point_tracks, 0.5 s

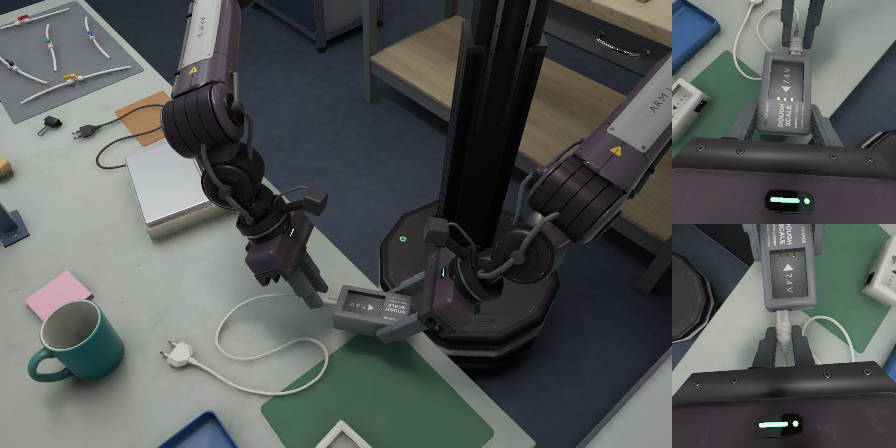R -29 98 730, 47 76 46, -23 60 -76, 19. L 76 124 703, -69 45 57, 23 -61 76, 60. Camera 679, -6 -65 -76
0: (270.5, 228.3, 0.675)
1: (318.4, 282.4, 0.744)
2: (311.2, 301.8, 0.715)
10: (463.7, 279.6, 0.635)
11: (395.0, 292.8, 0.734)
12: (386.2, 336.1, 0.673)

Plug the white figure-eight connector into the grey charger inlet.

0: (270.8, 227.6, 0.676)
1: (317.2, 286.1, 0.738)
2: (313.5, 296.0, 0.723)
10: (462.9, 279.1, 0.636)
11: (393.6, 294.5, 0.730)
12: (385.8, 332.3, 0.677)
